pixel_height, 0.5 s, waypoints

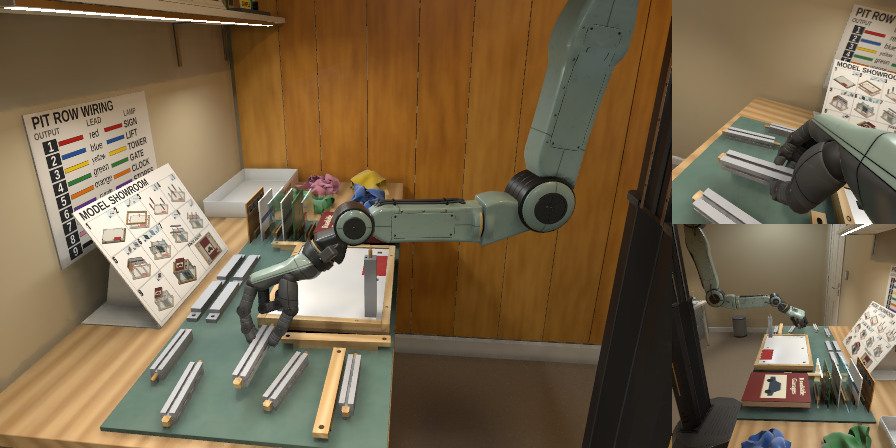R -148 503 761, -20 91 -35, -96 -11 27, 19, tips 20 36 148, 31 75 149, 8 74 149, -13 51 67. Base. Camera 581, -1 36 93, 100 3 0

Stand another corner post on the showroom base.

R272279145532498494485t503525491i498487495m500489496r500499500 B500500500
